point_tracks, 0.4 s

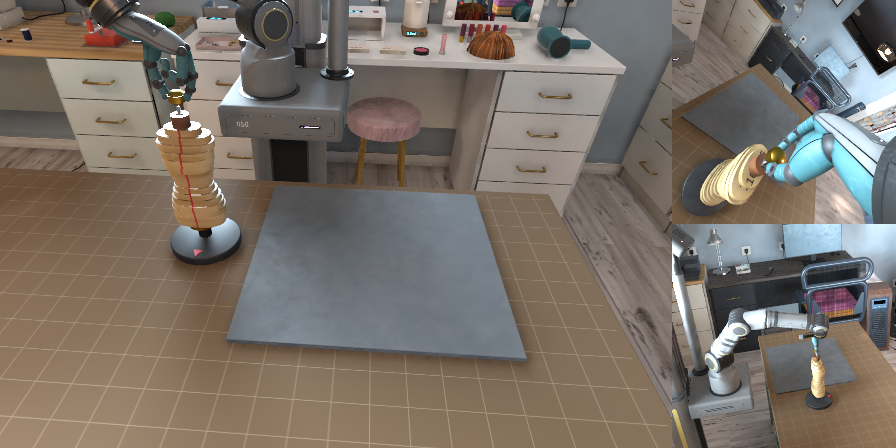R -239 -196 662, -1 79 62, 98 13 -14, 11, tips 13 23 104, 13 56 105, 6 37 53. Base. Camera 549, 1 -79 -62
0: (155.9, 4.3, 0.587)
1: (165.3, 90.9, 0.664)
2: (184.8, 92.8, 0.659)
3: (0.013, 0.023, 0.104)
4: (0.013, 0.056, 0.105)
5: (0.006, 0.037, 0.053)
base: (0.000, 0.000, 0.000)

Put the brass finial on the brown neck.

0: (157.6, 12.7, 0.594)
1: (170.1, 97.8, 0.670)
2: (182.4, 99.0, 0.667)
3: (0.014, 0.038, 0.100)
4: (0.015, 0.042, 0.101)
